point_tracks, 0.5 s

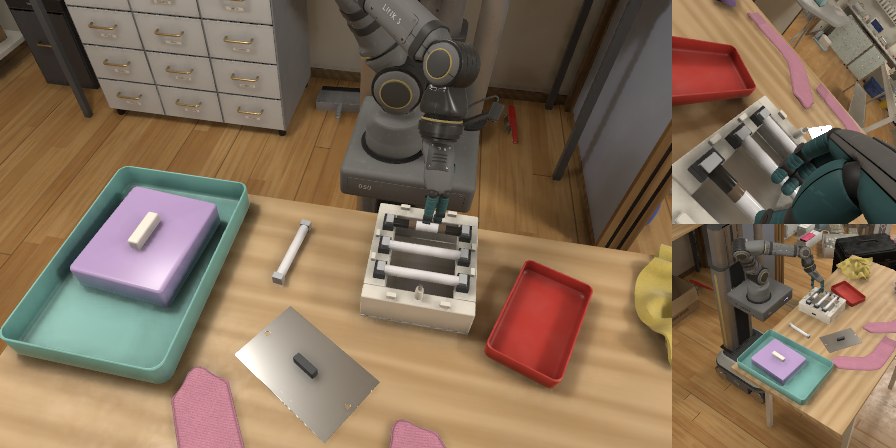R 157 -27 783, 3 57 82, -21 80 -56, 25, tips 12 21 105, 18 59 105, 3 58 105. Base. Camera 689, -1 -66 -75
0: (445.6, 153.9, 0.685)
1: (435.0, 195.1, 0.795)
2: (432.4, 217.3, 0.770)
3: (0.012, 0.021, 0.105)
4: (0.018, 0.059, 0.105)
5: (0.003, 0.058, 0.105)
base: (0.000, 0.000, 0.000)

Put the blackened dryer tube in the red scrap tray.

0: (440.1, 177.4, 0.717)
1: (431.1, 214.2, 0.827)
2: (428.5, 236.0, 0.802)
